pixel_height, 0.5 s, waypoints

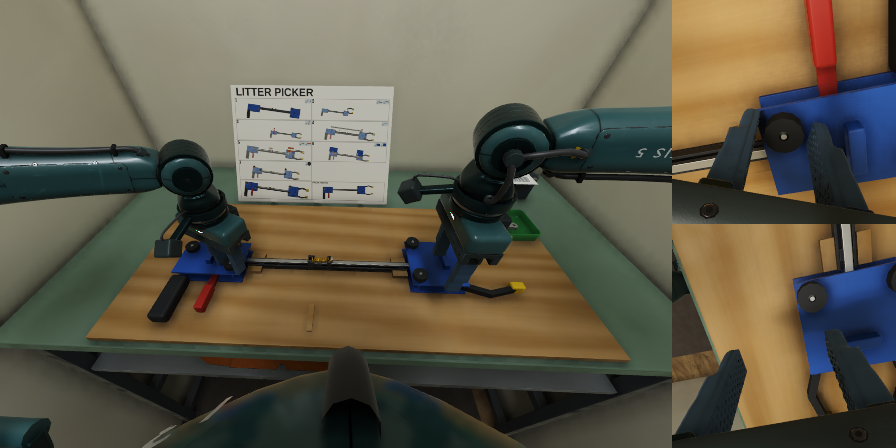R 178 322 246, 0 100 0, 2 0 100, 60. L -206 385 303, 0 100 0, -89 0 45, 36. Base. Head 2 43. Camera 441, 0 68 73, 100 0 0

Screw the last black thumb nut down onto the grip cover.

R445265119 L229262055500368500500 B500500500
